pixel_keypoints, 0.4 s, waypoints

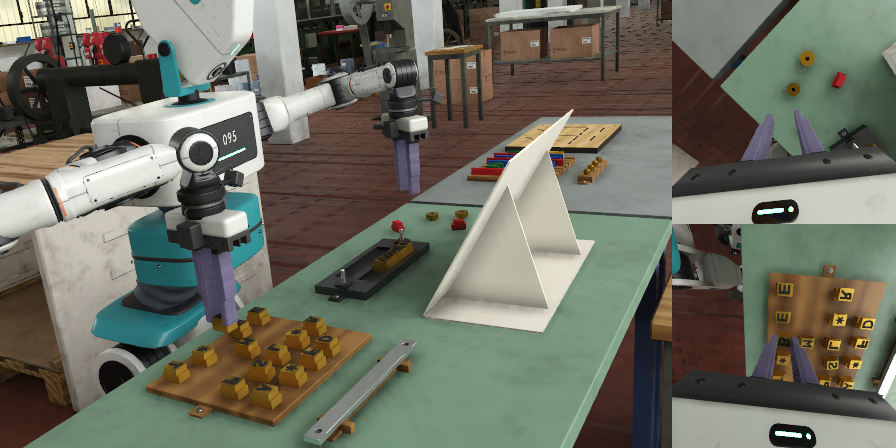R -177 139 1099, 10 95 30, 81 9 -58, 24. L 168 -86 1646, 10 95 30, 43 23 -87, 38. Camera 496, -10 -95 -30

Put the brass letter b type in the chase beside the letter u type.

R423479554425582549442586555 L567367500
